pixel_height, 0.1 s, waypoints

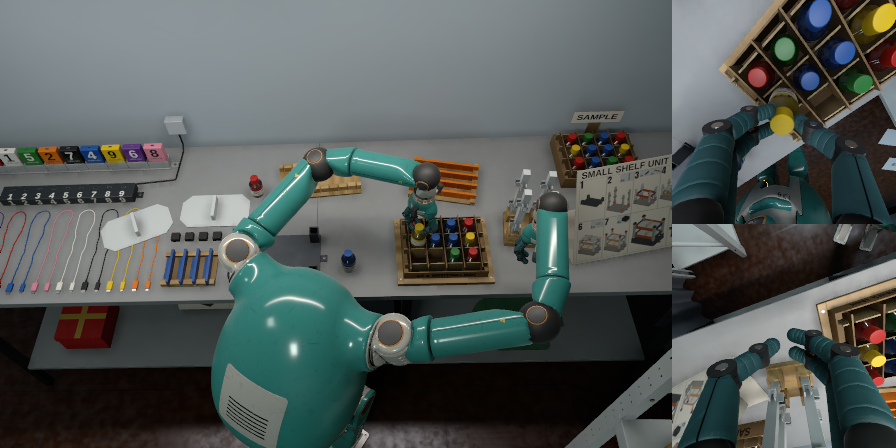R 463 1400 834, 0 100 -1, -96 0 28, 8, tips 0 -13 145, 12 11 146, -12 12 146. L 170 1409 950, 0 100 1, 71 1 -71, 17, tips 0 17 145, 12 -17 146, -12 -17 146. Base. Camera 1551, -4 82 57, 100 5 0

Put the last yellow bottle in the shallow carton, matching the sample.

R530256152500500500499t500501500i500499500m500499500 L419228134500501500486t500489496i500507498m500508497 B500500500
